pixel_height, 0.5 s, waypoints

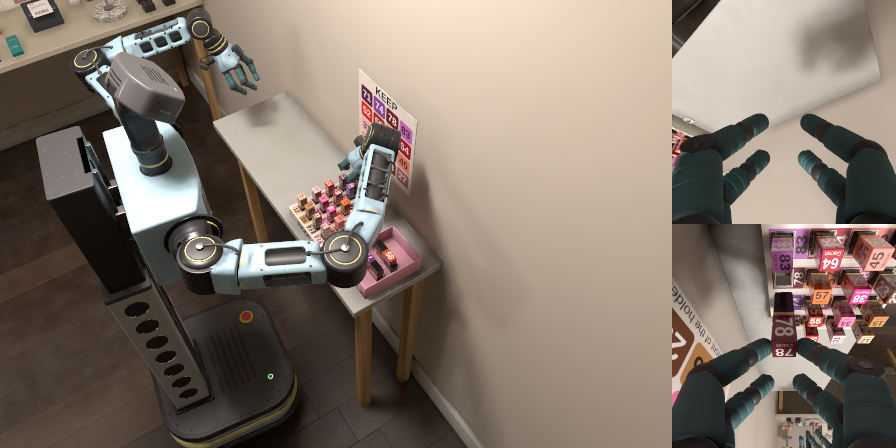R 9 1068 1027, -26 87 43, -85 0 -53, 18, tips 19 -17 131, 19 18 131, -19 16 131, -19 -17 131. L -296 1041 1365, 47 88 -3, 7 0 100, 26, tips 19 21 131, 19 -21 131, -19 -21 131, -19 21 131. Base. Camera 1228, -3 78 62, 100 4 0

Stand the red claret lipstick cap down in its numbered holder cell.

R356180122499499501498t500500500i500499500r500500500 L249083188500500500501i500500500m500500500r500500500 B500500500
